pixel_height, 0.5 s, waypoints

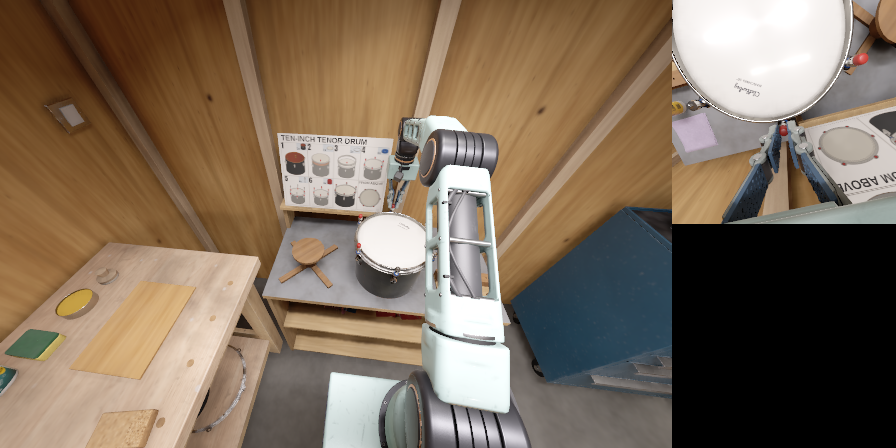R 223 556 665, 0 100 0, -99 0 11, 13. Base. Camera 808, 0 71 70, 100 0 0

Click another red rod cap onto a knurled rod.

R393202248500500500495
